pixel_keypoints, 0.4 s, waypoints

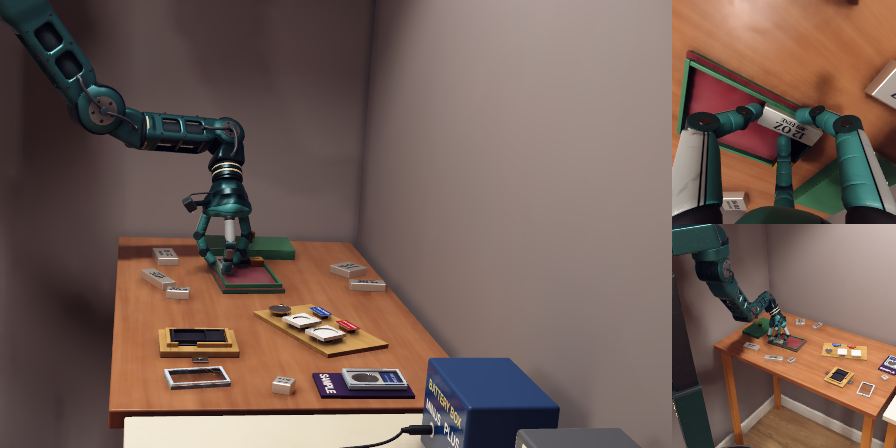R -220 70 1950, -7 97 22, -25 -23 94, 41, tips 0 -37 151, 21 12 151, -22 13 152. Base. Camera 1393, 7 -97 -21

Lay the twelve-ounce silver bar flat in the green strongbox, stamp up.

R391450496390544498387534495t500503499i500500500m501499501 B500500500
